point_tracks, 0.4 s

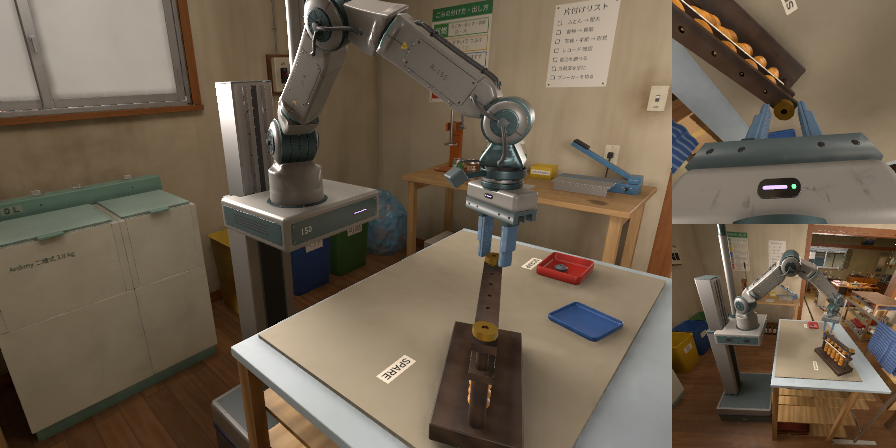R 273 52 697, 3 95 33, -37 -29 88, 39. Base. Camera 489, -4 -94 -33
0: (500.3, 185.1, 0.658)
1: (506.2, 259.5, 0.671)
2: (481.7, 247.3, 0.723)
base: (0.000, 0.000, 0.000)

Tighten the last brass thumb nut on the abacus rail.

0: (499.7, 185.3, 0.659)
1: (511.3, 254.1, 0.692)
2: (475.2, 252.5, 0.704)
